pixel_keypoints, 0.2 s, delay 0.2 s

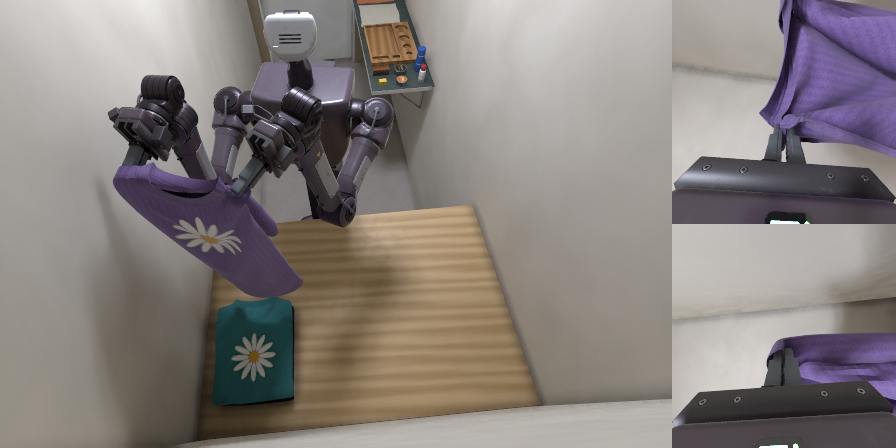R -394 -88 641, -13 92 -36, 5 37 93, 2. L -177 -63 620, -52 81 -28, 5 36 93, 5. Base. Camera 2075, -3 -50 -87

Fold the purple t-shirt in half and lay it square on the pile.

R313361495290436500295442492 L440385495405461492402453501 B532503500
